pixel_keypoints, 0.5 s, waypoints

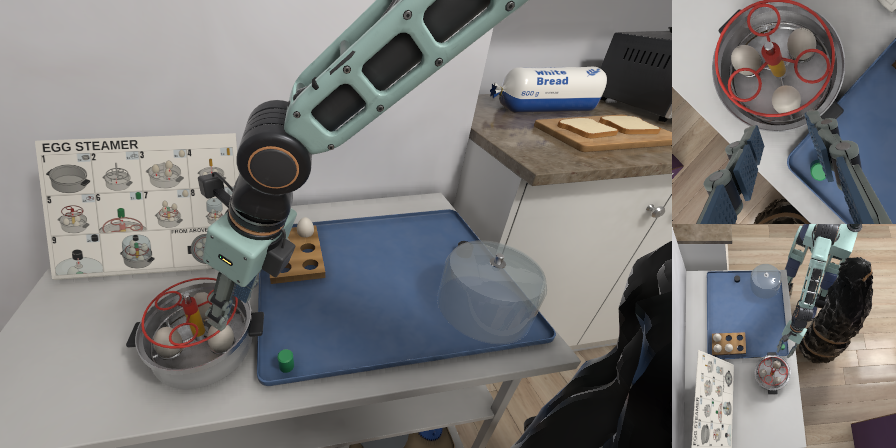R -152 115 511, -35 67 66, 41 -53 75, 46. Base. Camera 544, 0 -82 -57

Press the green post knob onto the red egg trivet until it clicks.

R482607588448697569465647567 B500500500
